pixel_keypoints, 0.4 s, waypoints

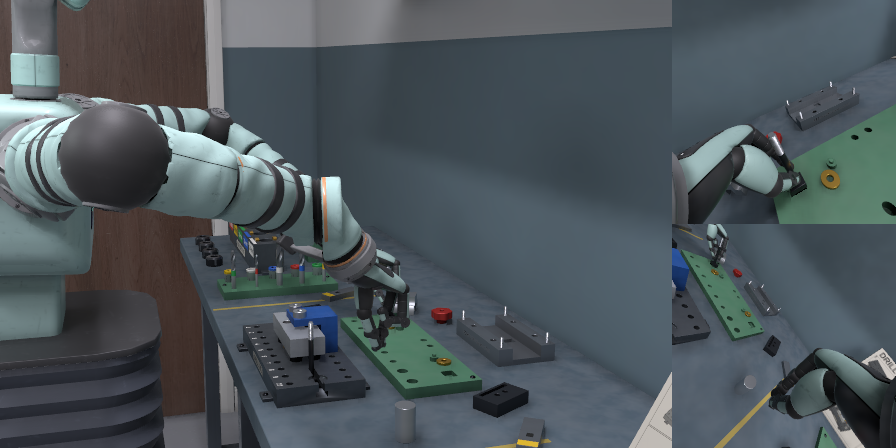R 57 145 1013, 0 98 20, 86 -11 50, 0, tips 12 32 105, 16 41 105, 6 37 60. L 98 140 1517, 13 96 -25, -96 6 -28, 0, tips 13 -31 104, 13 -47 106, 6 -37 56. Base. Camera 500, -1 -98 -20

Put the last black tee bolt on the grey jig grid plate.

R544531500t500503499i500501500m500500501 L527500507532588497543587497t501496499i501506498m500500500 B500500500
